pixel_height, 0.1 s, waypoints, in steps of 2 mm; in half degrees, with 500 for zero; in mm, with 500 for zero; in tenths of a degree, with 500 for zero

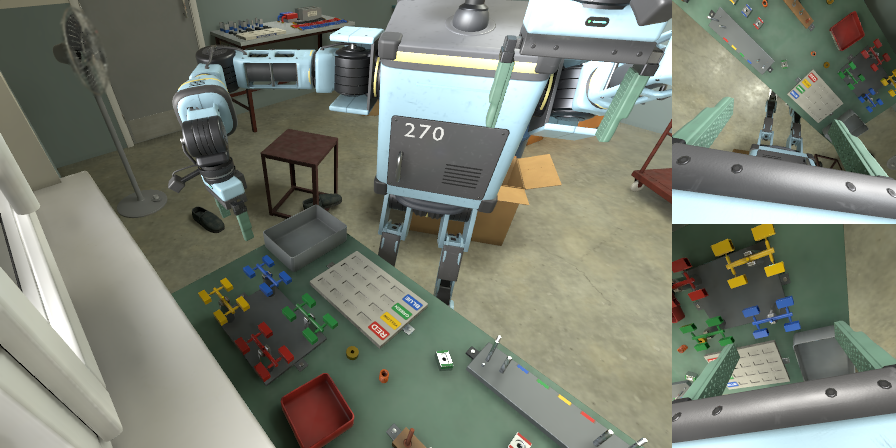R -223 515 623, 11 99 -4, -61 10 78, 110. L 246 171 392, 0 100 1, -96 0 29, 110. Base. Camera 1509, 0 64 77, 100 -1 0

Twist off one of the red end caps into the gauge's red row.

R238228491503496508500 L547121669499500500500 B500500500
